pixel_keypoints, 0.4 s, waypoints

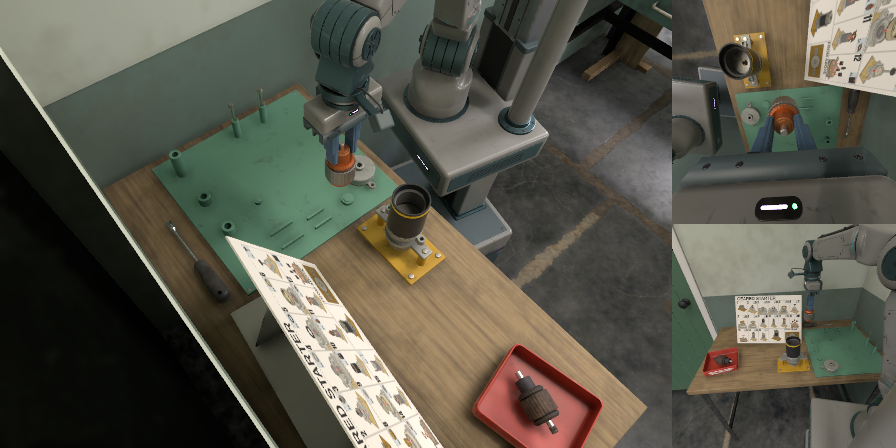R 9 -119 801, -1 52 86, -78 53 -33, 28. Camera 910, 1 -52 -86

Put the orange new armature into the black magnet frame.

R596316499588392493578401504
